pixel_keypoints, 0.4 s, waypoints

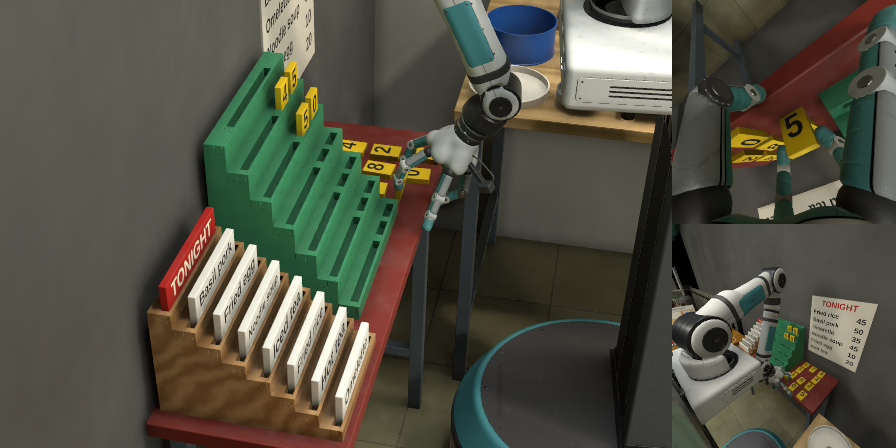R 157 -69 2101, -52 61 59, -82 -56 -14, 73, tips 0 -44 147, 106 -35 135, 27 37 146, -27 36 147, -107 -34 134. Base. Camera 1191, -1 -82 -58

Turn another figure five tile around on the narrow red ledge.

R619381499601462499564424500t500503499i502499498m497497499r503498499l498499498 B500500500
